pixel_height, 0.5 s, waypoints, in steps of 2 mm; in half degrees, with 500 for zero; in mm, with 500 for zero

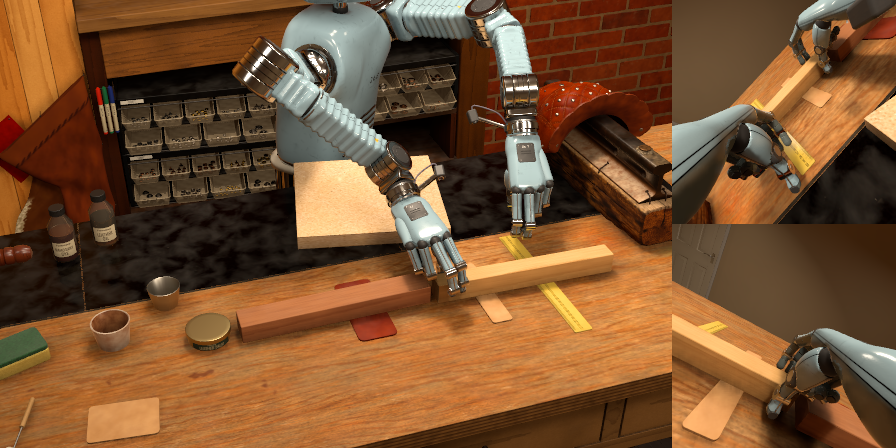R 174 967 1322, 25 96 -14, 25 -20 -95, 60, tips 16 51 128, 26 127 127, 6 127 127, -9 63 72, -20 60 63. L 324 954 1502, -1 97 23, -5 -23 97, 56, tips 16 -53 128, 26 -125 127, 7 -125 127, -9 -63 71, -21 -61 63. Camera 1927, -2 54 84, 100 3 0

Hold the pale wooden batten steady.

R447283474500500500501t500500499i500500500m500500500r500500500l501500500 L515216486500500500499t500500500i500499500m501500500r500499500l501500500
